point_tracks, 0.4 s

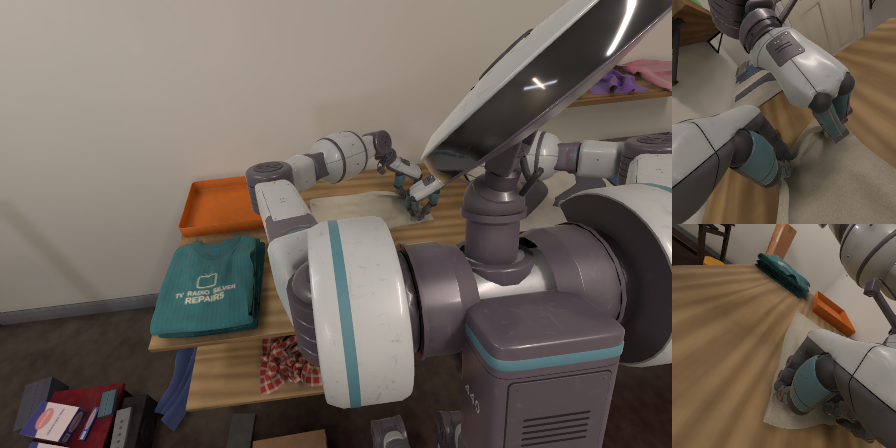R 293 -32 1219, 2 71 71, -99 9 -6, 0, tips 20 48 151, 30 58 153, 9 62 154. L 263 -109 1293, 7 70 71, -99 13 -3, 0, tips 22 -49 153, 30 -66 155, 7 -61 153. Base. Camera 1660, -6 -71 -71
0: (423.6, 187.3, 1.134)
1: (420.9, 213.6, 1.220)
2: (415.4, 214.1, 1.218)
3: (0.020, 0.048, 0.151)
4: (0.030, 0.058, 0.153)
5: (0.009, 0.062, 0.154)
10: (408.0, 167.6, 1.208)
11: (402.8, 194.1, 1.292)
12: (408.0, 193.5, 1.293)
13: (0.022, -0.049, 0.153)
14: (0.030, -0.066, 0.155)
15: (0.007, -0.061, 0.153)
base: (0.000, 0.000, 0.000)

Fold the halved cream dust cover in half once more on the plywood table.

0: (423.4, 188.4, 1.138)
1: (420.7, 214.5, 1.223)
2: (415.2, 215.1, 1.222)
3: (0.025, 0.078, 0.138)
4: (0.028, 0.039, 0.144)
5: (0.007, 0.051, 0.148)
10: (407.9, 167.6, 1.208)
11: (402.8, 194.2, 1.292)
12: (408.0, 193.5, 1.293)
13: (0.026, -0.084, 0.135)
14: (0.028, -0.039, 0.142)
15: (0.007, -0.052, 0.147)
